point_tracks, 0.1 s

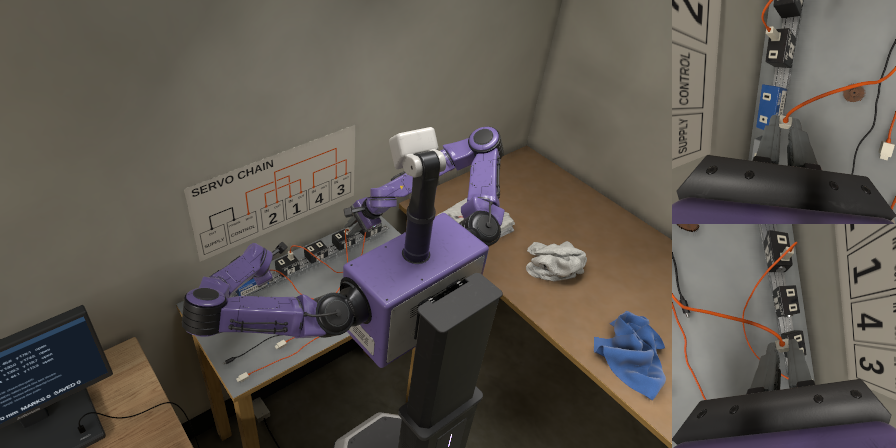R 50 14 2014, -45 45 77, -49 -85 22, 16. L -232 158 1890, -6 29 96, 48 85 -22, 16. Base. Camera 1550, 0 -74 -67
0: (368.3, 210.2, 1.922)
1: (353.1, 232.0, 2.010)
2: (347.7, 222.8, 2.018)
10: (257.0, 265.9, 1.776)
11: (262.0, 279.5, 1.886)
12: (256.7, 269.4, 1.894)
base: (0.000, 0.000, 0.000)

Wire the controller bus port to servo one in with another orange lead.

0: (359.5, 205.4, 1.936)
1: (341.6, 230.4, 2.008)
2: (338.5, 225.6, 2.014)
10: (247.1, 258.1, 1.785)
11: (259.7, 271.0, 1.894)
12: (256.6, 265.8, 1.901)
base: (0.000, 0.000, 0.001)
